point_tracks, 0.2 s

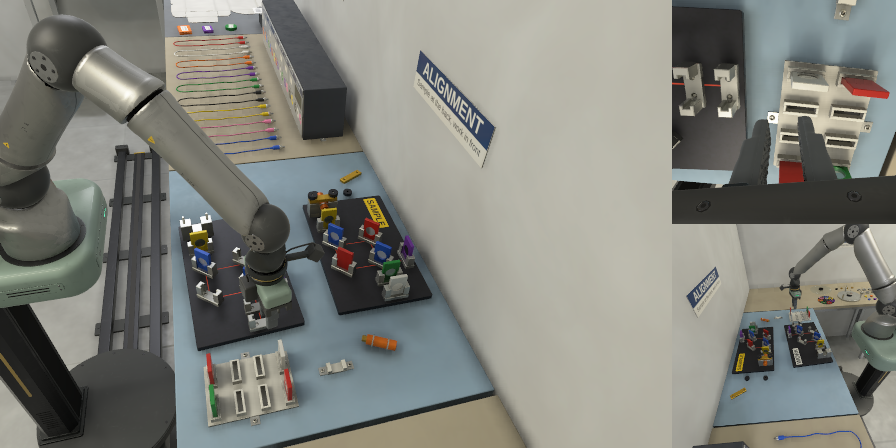R -126 172 888, -7 74 67, 45 62 -64, 22. Base. Camera 869, 7 -74 -67
0: (266.0, 271.7, 0.807)
1: (263.7, 306.4, 0.901)
2: (271.7, 323.0, 0.875)
base: (0.000, 0.000, 0.000)

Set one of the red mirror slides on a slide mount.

0: (269.1, 279.6, 0.800)
1: (264.5, 315.2, 0.891)
2: (277.8, 329.6, 0.869)
